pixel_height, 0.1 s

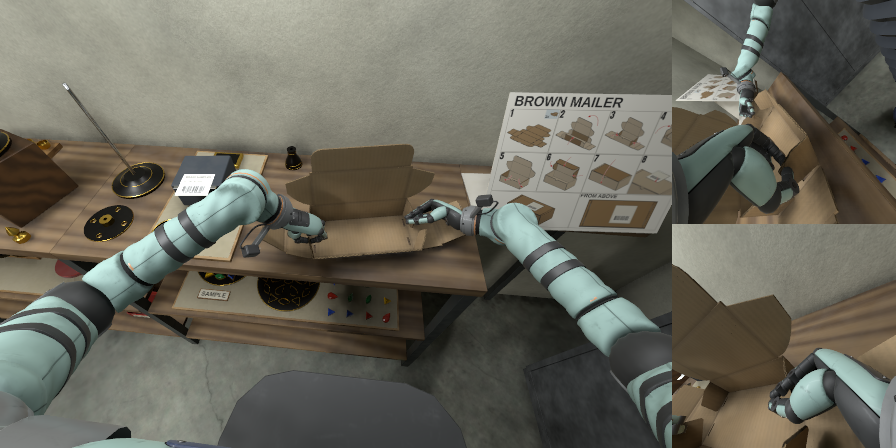R 164 527 406, -96 22 -17, -9 33 94, 0, tips 11 29 104, 16 37 104, 6 37 57. L -60 530 344, -2 99 17, -100 0 -9, 0, tips 15 -31 90, 16 -43 92, 5 -37 56. Base. Head 6 50. Camera 578, -1 80 59, 100 1 0

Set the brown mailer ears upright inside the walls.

R407217048499500500500t500503499i500506501m500500500 L310239045492500499500t502488493i503513491m500500499 B500500500
